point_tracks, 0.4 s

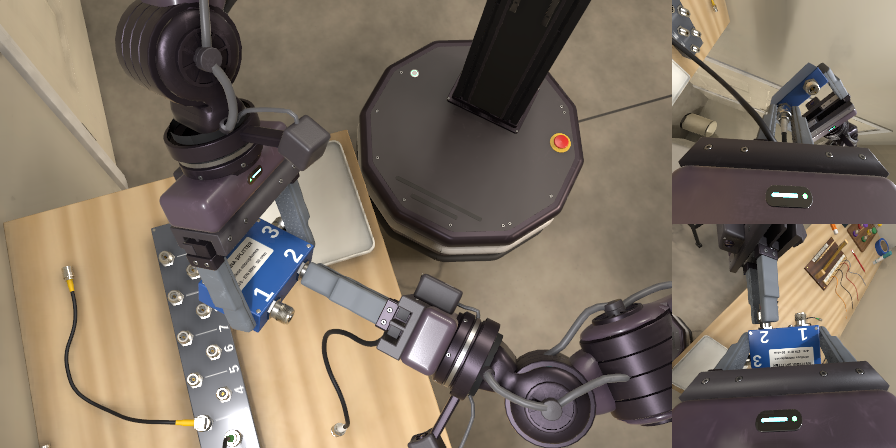R -54 43 578, 25 77 58, -46 62 -63, 89. L -12 48 591, -87 -44 22, -20 -9 -98, 19. Camera 895, 0 -29 -96
0: (222.6, 156.5, 0.509)
1: (302.7, 233.2, 0.613)
2: (235.3, 319.7, 0.544)
10: (446.5, 343.5, 0.564)
11: (315.7, 277.7, 0.572)
12: (325.6, 278.1, 0.610)

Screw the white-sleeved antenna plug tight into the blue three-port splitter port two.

0: (222.9, 155.5, 0.508)
1: (298.2, 239.0, 0.606)
2: (242.6, 310.1, 0.550)
10: (446.7, 342.3, 0.565)
11: (323.3, 269.0, 0.585)
12: (318.0, 286.0, 0.596)
